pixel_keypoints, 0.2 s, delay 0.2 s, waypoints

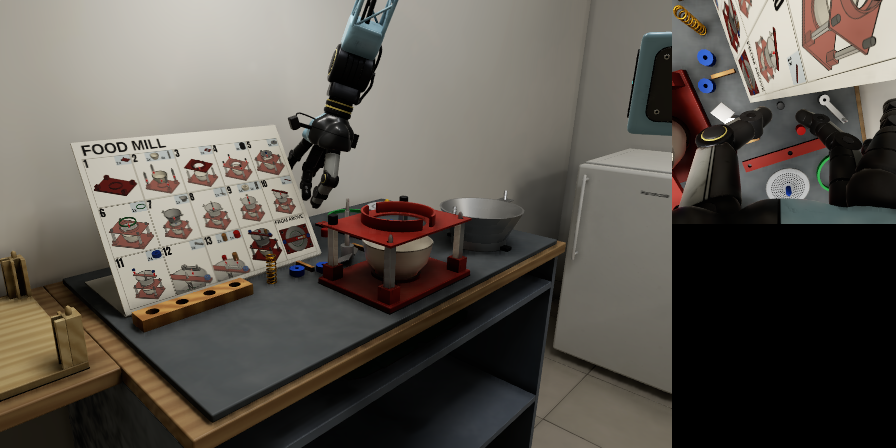R -52 -67 1109, -30 93 21, -41 -32 85, 32, tips 0 -29 176, 30 124 157, 0 26 178, -30 124 157. Base. Camera 393, 0 -96 -29

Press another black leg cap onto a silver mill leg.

R492396508481479505471468510t500500499i500499500m500500500 B500500500
